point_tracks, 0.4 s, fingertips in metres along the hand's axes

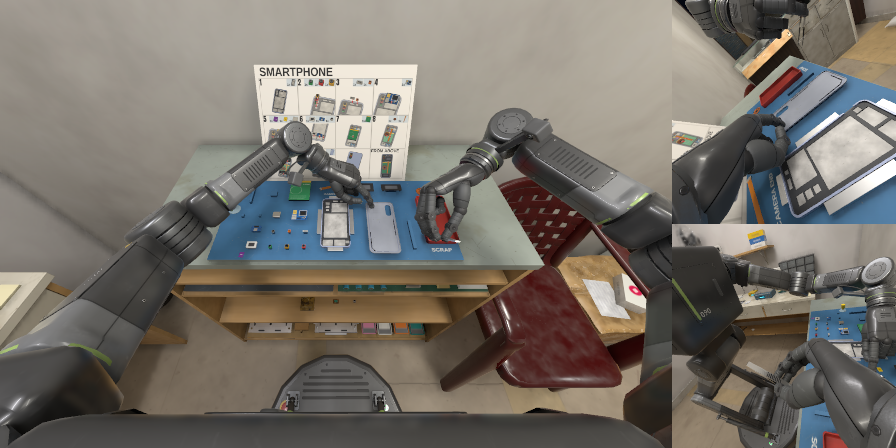R 193 19 437, -9 99 6, -100 -9 3, 3, tips 14 38 124, 23 55 125, 6 55 125, -10 43 56, -22 41 51. L 35 -58 648, 16 61 77, -98 3 18, 0, tips 32 -78 94, 29 -110 122, 5 -40 64, -10 -37 59, -22 -37 55. Base. Head 0 50. Camera 494, 0 -61 -79
0: (446.7, 168.2, 0.430)
1: (445.2, 233.8, 0.436)
2: (432.9, 232.6, 0.437)
3 thumb: (0.014, 0.038, 0.124)
4 index: (0.023, 0.055, 0.125)
5 middle: (0.006, 0.055, 0.125)
6 ring: (-0.010, 0.043, 0.056)
7 little: (-0.022, 0.041, 0.051)
10: (341.8, 167.2, 0.555)
11: (344.2, 202.0, 0.650)
12: (351.4, 201.7, 0.647)
13 thumb: (0.032, -0.078, 0.094)
14 index: (0.029, -0.110, 0.122)
15 middle: (0.005, -0.040, 0.064)
16 ring: (-0.010, -0.037, 0.059)
17 little: (-0.022, -0.037, 0.055)
base: (0.000, 0.000, 0.000)
head: (-0.002, 0.874)

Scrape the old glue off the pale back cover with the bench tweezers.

0: (400.5, 181.1, 0.457)
1: (398.6, 242.6, 0.464)
2: (388.5, 241.6, 0.465)
3 thumb: (0.016, 0.053, 0.119)
4 index: (0.022, 0.047, 0.122)
5 middle: (0.006, 0.048, 0.122)
6 ring: (-0.011, 0.043, 0.056)
7 little: (-0.021, 0.041, 0.051)
10: (342.1, 168.9, 0.559)
11: (343.6, 203.2, 0.654)
12: (350.7, 203.0, 0.651)
13 thumb: (0.033, -0.078, 0.094)
14 index: (0.028, -0.103, 0.123)
16 ring: (-0.010, -0.038, 0.059)
head: (-0.004, 0.872)
